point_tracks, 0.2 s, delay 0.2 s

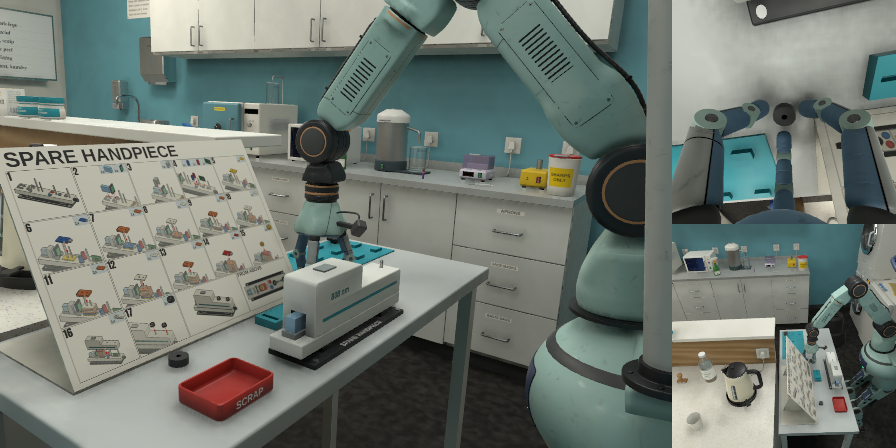R -30 104 955, -4 98 21, -96 3 -28, 37, tips 0 -26 147, 23 13 146, -23 13 146. Base. Camera 327, 4 -98 -22
0: (320.1, 215.3, 0.929)
1: (333.2, 279.5, 0.963)
2: (302.8, 281.3, 0.947)
3: (0.000, -0.026, 0.147)
4: (0.023, 0.013, 0.146)
5: (-0.023, 0.013, 0.146)
base: (0.000, 0.000, 0.000)

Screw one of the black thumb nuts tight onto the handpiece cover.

0: (320.1, 218.0, 0.930)
1: (331.7, 282.2, 0.963)
2: (304.2, 283.8, 0.949)
3: (0.000, -0.020, 0.147)
4: (0.019, 0.011, 0.146)
5: (-0.019, 0.010, 0.146)
